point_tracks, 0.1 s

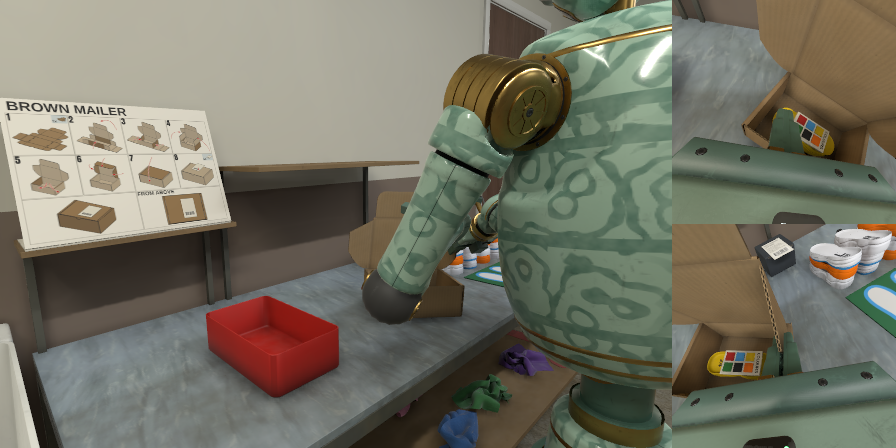R 325 71 1086, -29 45 84, 93 -8 36, 2. L 157 94 1001, -39 46 79, 86 -12 50, 0. Base. Camera 422, -2 -99 -17
0: (478.3, 229.7, 0.984)
1: (449.2, 249.1, 1.082)
2: (455.8, 248.3, 1.090)
10: (423.6, 239.6, 0.906)
11: (399.7, 259.1, 1.006)
12: (393.6, 260.4, 0.996)
base: (0.000, 0.000, 0.000)

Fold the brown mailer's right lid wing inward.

0: (485.4, 246.0, 0.971)
1: (452.6, 256.4, 1.075)
2: (458.6, 255.8, 1.082)
10: (429.4, 258.0, 0.891)
11: (402.2, 267.1, 0.998)
12: (396.0, 268.6, 0.989)
